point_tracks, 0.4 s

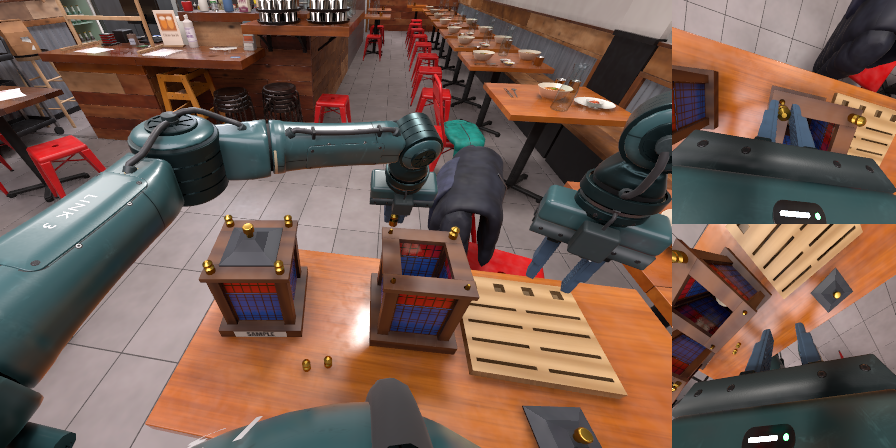R 301 72 388, 0 74 67, 81 39 -44, 32. L 121 -16 578, 4 49 87, 100 6 -8, 17. Base. Camera 635, 0 -75 -67
0: (606.3, 207.2, 0.308)
1: (529.6, 265.9, 0.399)
2: (572.4, 283.3, 0.376)
10: (403.3, 179.3, 0.473)
11: (402.1, 215.8, 0.576)
12: (384.3, 214.7, 0.579)
base: (0.000, 0.000, 0.000)

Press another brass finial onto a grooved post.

0: (606.3, 207.6, 0.307)
1: (529.7, 266.2, 0.399)
2: (572.5, 283.6, 0.376)
10: (402.4, 183.1, 0.480)
11: (397.3, 217.9, 0.585)
12: (387.6, 217.3, 0.586)
